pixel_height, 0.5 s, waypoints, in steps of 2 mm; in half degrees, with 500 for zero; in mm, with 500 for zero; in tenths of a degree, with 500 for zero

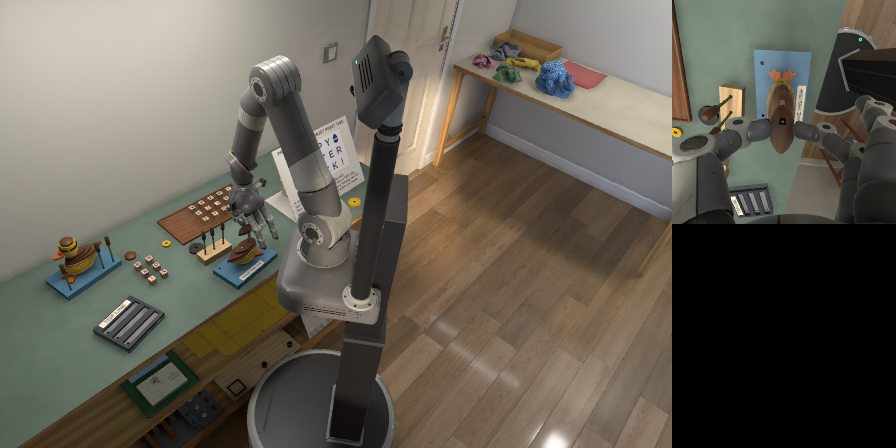R -200 1207 1296, 4 100 1, 81 -3 -59, 23, tips 0 -26 159, 30 95 176, 0 20 160, -30 94 176. Base. Camera 2202, 6 67 74, 100 -8 0

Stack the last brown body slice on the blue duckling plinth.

R247227496500500500486t500514493i500500500m500478488 B500500500
